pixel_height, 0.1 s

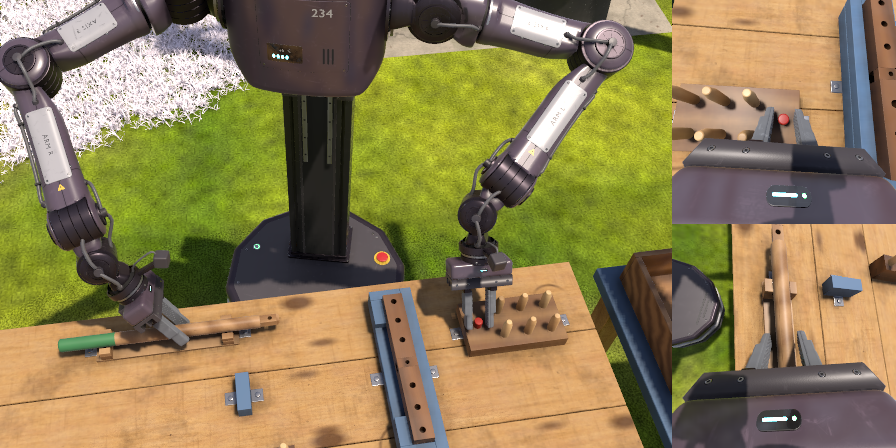R -266 1218 665, 58 79 -20, 14 -34 -93, 37. L 280 1206 681, 7 80 -60, -99 0 -12, 28. Camera 1250, 1 80 60, 100 -1 0

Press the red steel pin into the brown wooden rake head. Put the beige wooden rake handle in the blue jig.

R180329033500500500500 L478320045
